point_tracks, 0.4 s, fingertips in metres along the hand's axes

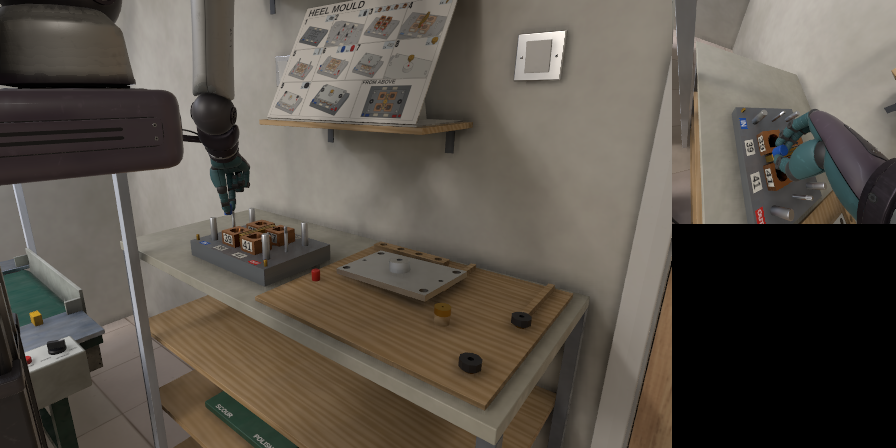R -239 -39 944, 5 95 32, -12 -31 94, 10, tips 15 35 123, 23 60 125, 6 60 125, -10 43 56, -22 42 51. Base. Camera 380, -1 -96 -29
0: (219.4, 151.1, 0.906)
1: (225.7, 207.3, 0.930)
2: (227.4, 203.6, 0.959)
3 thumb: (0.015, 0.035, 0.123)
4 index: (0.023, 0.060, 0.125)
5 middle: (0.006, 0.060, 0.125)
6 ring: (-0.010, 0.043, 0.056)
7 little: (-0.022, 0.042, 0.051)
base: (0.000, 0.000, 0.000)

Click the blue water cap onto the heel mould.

0: (188.9, 156.6, 0.972)
1: (197.9, 207.9, 1.005)
2: (197.9, 205.6, 1.023)
3 thumb: (0.016, 0.044, 0.120)
4 index: (0.022, 0.055, 0.123)
5 middle: (0.006, 0.054, 0.122)
6 ring: (-0.010, 0.044, 0.055)
7 little: (-0.022, 0.041, 0.051)
